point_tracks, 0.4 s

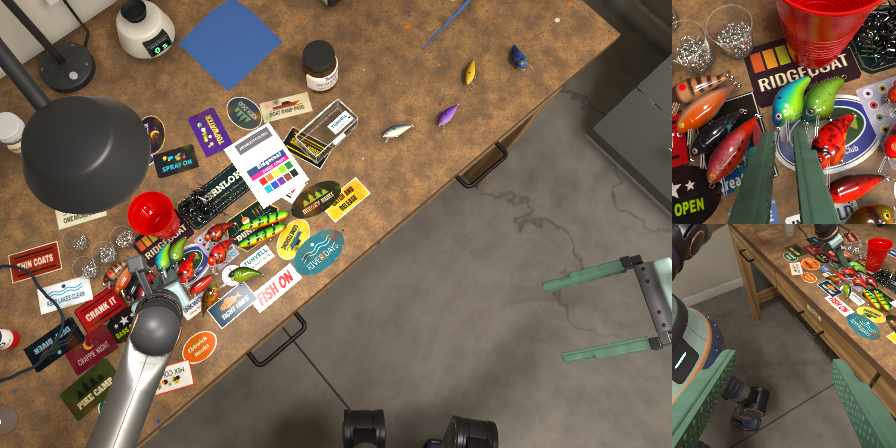R 290 123 685, -81 32 49, -13 -91 39, 80. L -308 99 970, -24 -23 94, 88 -46 11, 14. Camera 982, 0 -26 -97
0: (666.0, 295.1, 0.626)
1: (573.3, 358.4, 0.666)
2: (550.7, 281.6, 0.705)
10: (160.2, 302.1, 0.856)
11: (173.6, 273.4, 0.972)
12: (156.2, 282.3, 0.968)

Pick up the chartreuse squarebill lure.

0: (666.1, 295.1, 0.626)
1: (573.4, 358.3, 0.666)
2: (550.7, 281.6, 0.705)
10: (160.4, 301.6, 0.859)
11: (173.7, 272.9, 0.974)
12: (156.3, 281.7, 0.970)
